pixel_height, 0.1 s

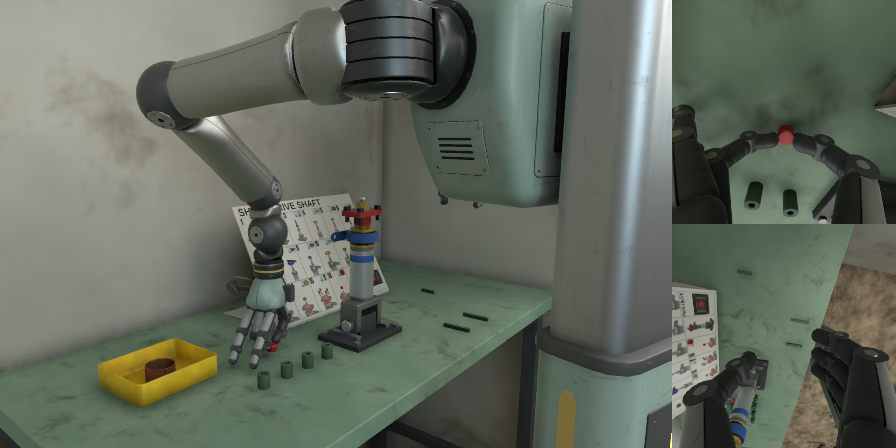R 302 144 1264, 0 100 0, 90 0 -43, 63, tips 0 -41 144, 23 40 146, 0 40 146, -23 39 147. L -129 414 1011, 1 100 0, 42 0 91, 14, tips 0 18 129, 23 -97 134, 0 -13 130, -23 -97 134. Base. Camera 423, 0 16 99, 100 0 0

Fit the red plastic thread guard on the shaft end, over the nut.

R460198279500500500501t500500500i500500500m500500500r500500500 L270346009500500500486t500495498i500506505m500507497r500506505
